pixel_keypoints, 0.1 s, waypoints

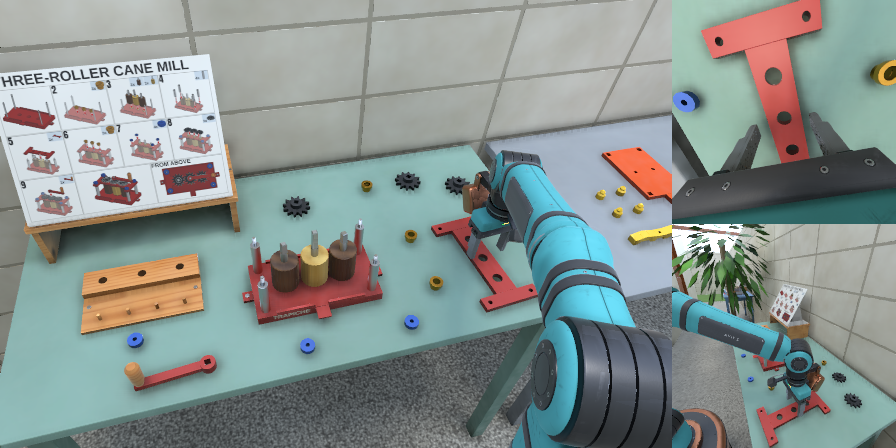R 346 56 1111, -3 70 72, -94 22 -25, 69. Camera 869, 4 -69 -72

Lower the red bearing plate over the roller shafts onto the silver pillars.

R659493519662540518629554518
